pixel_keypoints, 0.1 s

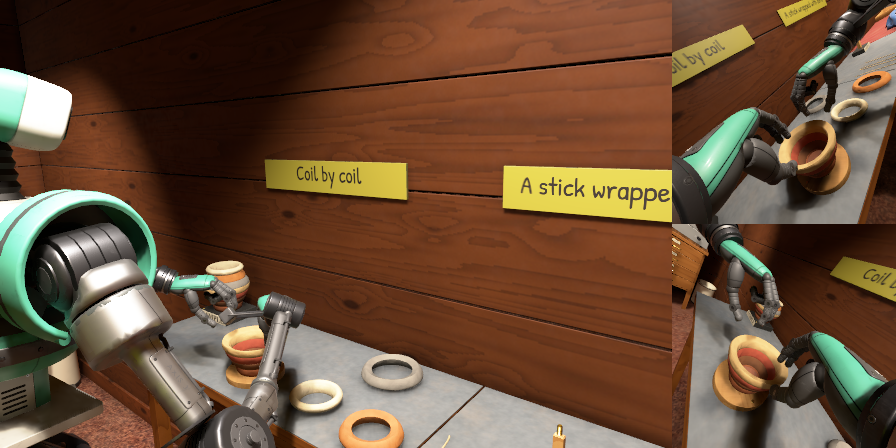R -155 244 1098, -12 78 62, -21 -63 75, 36, tips 15 21 125, 24 72 125, 6 73 125, -10 40 66, -22 40 59. L -270 218 1160, 52 84 16, -85 53 -3, 36, tips 15 -21 124, 24 -72 126, 7 -72 125, -10 -41 65, -21 -39 59. Base. Camera 584, -4 -98 -20

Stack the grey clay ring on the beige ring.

R452600526455668527452642522t500500500i500500500m500500500r500500500l500500500 L349556524367626524386608524t500500500i500500500m500500500r500500500l500500500 B500500500
